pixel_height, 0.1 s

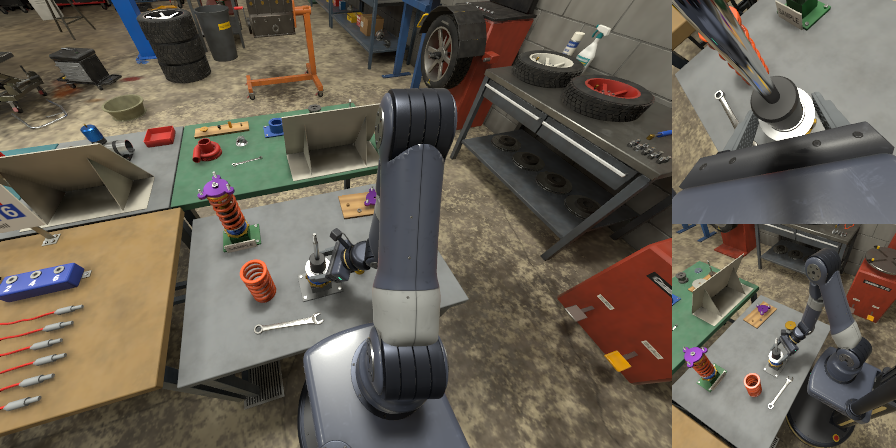R -53 676 370, -72 67 19, 25 0 97, 78. Base. Head -16 52. Camera 802, 0 79 62, 100 0 0

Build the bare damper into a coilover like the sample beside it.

R318266116500500500490 B500500500
